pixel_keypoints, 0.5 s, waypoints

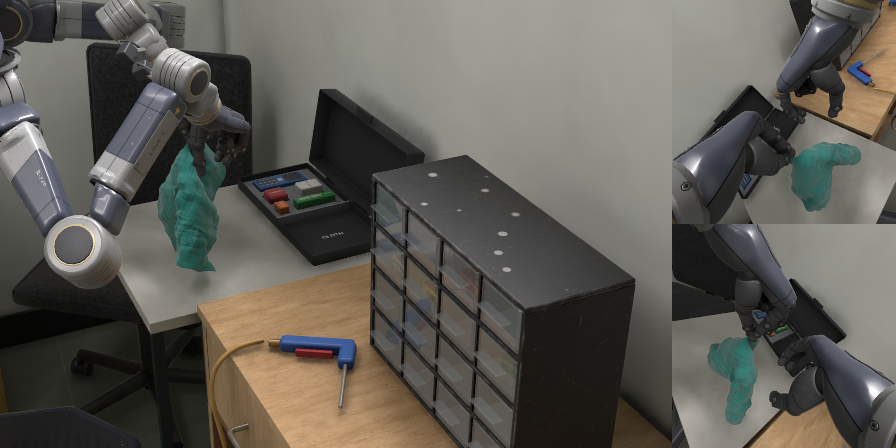R -207 -103 1843, -12 83 55, 54 -41 73, 40, tips 15 19 124, 24 74 125, 7 74 125, -10 40 65, -22 39 58. L -248 -148 1907, 0 93 37, -100 -2 4, 0, tips 11 -43 124, 23 -46 124, 6 -58 124, -10 -42 59, -21 -40 54. Base. Camera 996, 0 -88 -48

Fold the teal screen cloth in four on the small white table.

R392369481379479478402456481t500500500i500500500m500500500r500500501l500500500 L350232481349331489360331489t504495498i500501499m500500500r500500500l500500501 B500500500
